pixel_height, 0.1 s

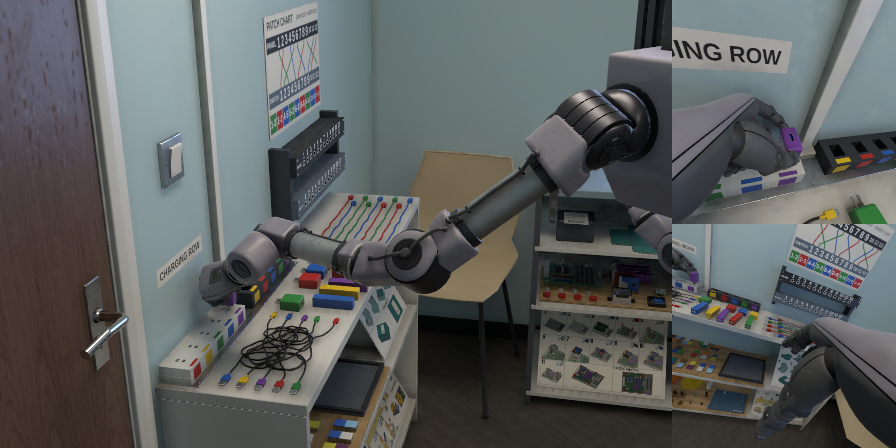R 442 632 1835, -37 91 -15, -83 -26 49, 96, tips 15 -12 123, 26 105 124, 5 106 125, -16 106 122, -40 102 103. L -237 697 1552, 16 73 66, 98 -3 -20, 8, tips 21 -38 125, 24 -89 126, 5 -34 76, -11 -33 67, -26 -32 61. Base. Camera 785, -1 34 94, 100 3 0

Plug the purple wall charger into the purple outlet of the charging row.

Rt500500500i500500500r500500500 L229290086500500500492t503478491i498524498m500500500r500500500l500500501 B500500500
